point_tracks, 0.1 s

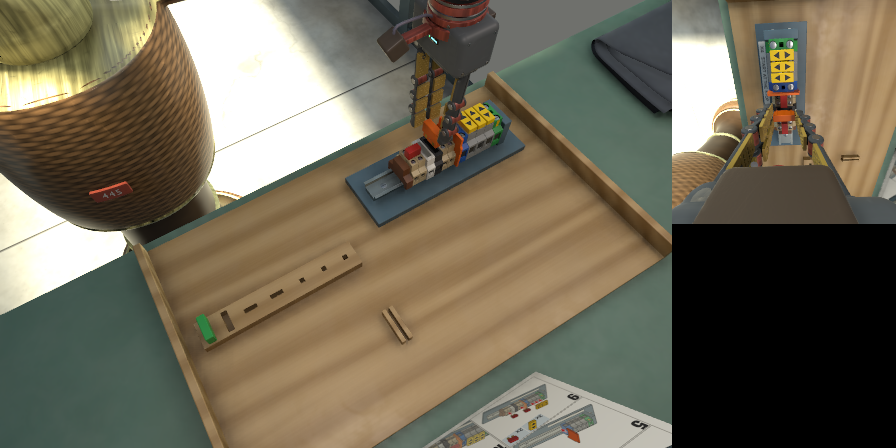R 140 -144 671, 6 49 87, 50 74 -45, 34. Camera 644, -5 -50 -87
0: (447.8, 50.8, 0.567)
1: (423.8, 107.7, 0.683)
2: (446.9, 132.5, 0.658)

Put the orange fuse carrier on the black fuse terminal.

0: (448.1, 51.0, 0.568)
1: (425.9, 110.0, 0.682)
2: (445.0, 130.2, 0.662)
